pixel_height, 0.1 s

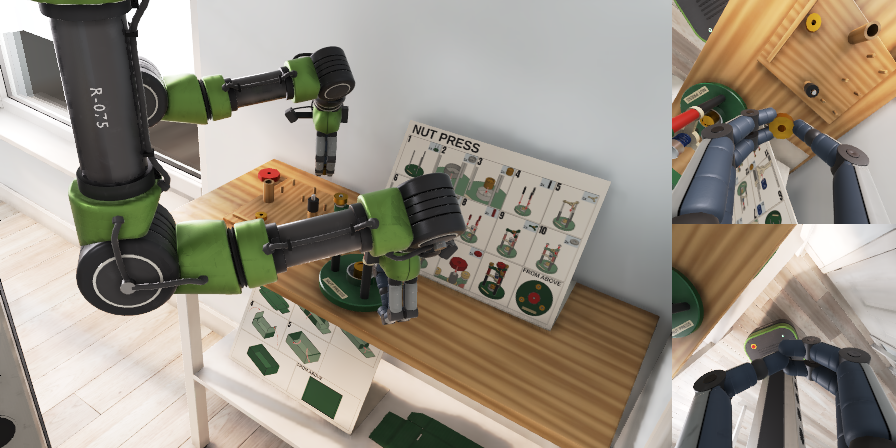R 117 593 677, 0 100 0, 26 0 -97, 0, tips 0 -4 128, 12 4 130, -12 5 130. L 14 589 1128, 0 100 0, -3 0 100, 17, tips 0 17 145, 12 -17 147, -12 -17 146. Base. Camera 770, 4 55 84, 100 -7 0

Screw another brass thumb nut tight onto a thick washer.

R387311177500500500500t500500500i500500499m500499500 L344160217499490501485t500485494i500513495m500512495 B500500500
